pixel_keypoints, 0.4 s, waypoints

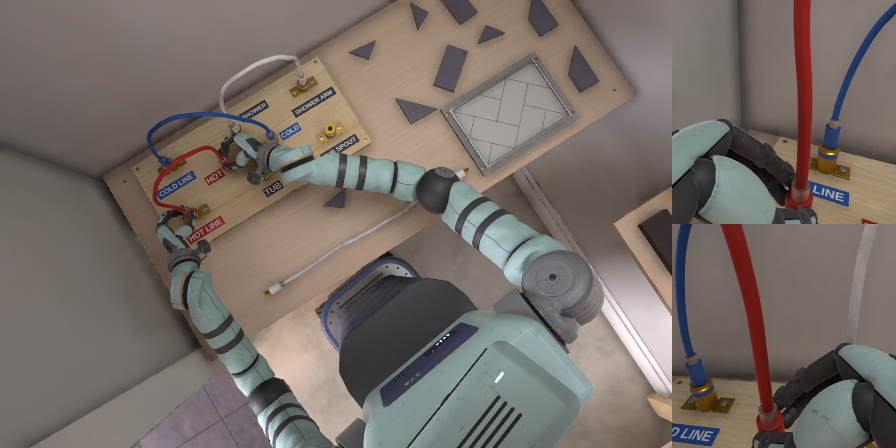R -246 -143 1071, -71 36 61, -38 -92 9, 13, tips 13 25 104, 17 50 106, 3 51 105. L -331 -25 1060, 22 -66 72, 95 31 0, 12, tips 14 -24 105, 18 -49 106, 4 -49 104. Base. Camera 1147, 0 -9 -100

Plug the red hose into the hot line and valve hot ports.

R421365501390409502387397501t502517495i499487495m500497499 L323537502354483503345479503t501483495i499511496m499504499 B500500500
